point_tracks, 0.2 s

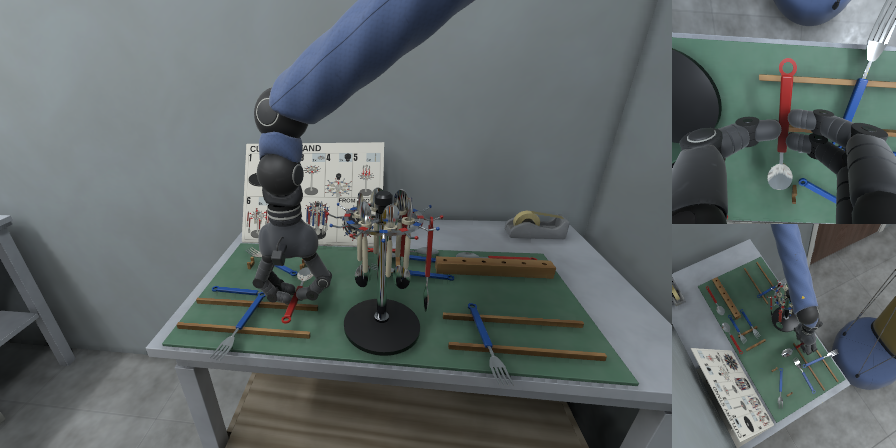R -83 149 702, 5 89 45, -99 -3 16, 6, tips 0 -15 158, 15 14 160, -15 14 160. Base. Camera 504, -5 -89 -44
0: (288.1, 245.4, 0.648)
1: (300.5, 296.8, 0.700)
2: (288.1, 296.0, 0.704)
3: (0.000, -0.015, 0.158)
4: (0.015, 0.014, 0.160)
5: (-0.015, 0.014, 0.160)
base: (0.000, 0.000, 0.000)

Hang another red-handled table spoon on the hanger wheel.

0: (288.1, 242.6, 0.646)
1: (299.3, 294.3, 0.698)
2: (289.7, 293.7, 0.701)
3: (0.000, -0.011, 0.156)
4: (0.015, 0.010, 0.159)
5: (-0.015, 0.009, 0.158)
